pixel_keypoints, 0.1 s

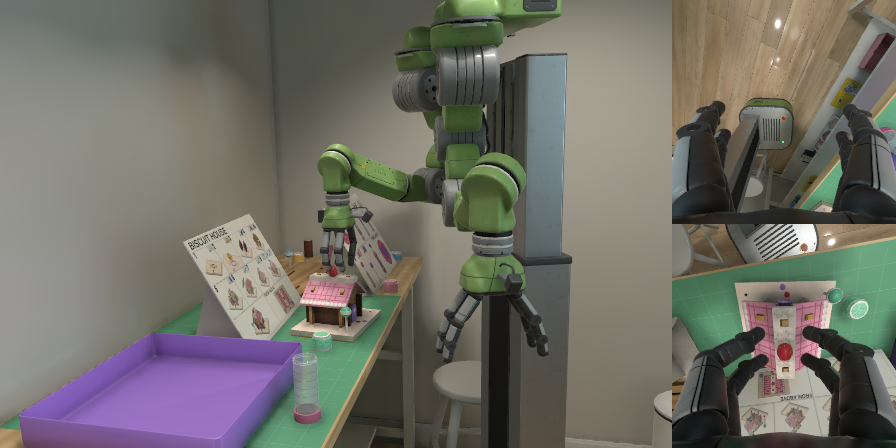R 10 99 1448, 3 98 18, -38 18 -91, 41, tips 18 -28 147, 18 29 147, -18 28 147, -18 -28 147. L 240 190 889, 3 99 17, -100 5 -8, 126, tips 18 74 147, 18 -74 147, -18 -74 147, -18 74 147. Base. Camera 496, -3 -99 -16

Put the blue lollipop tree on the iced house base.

R500473496505539497497547502t500500500i500500500m500499500r500499500 L654569500
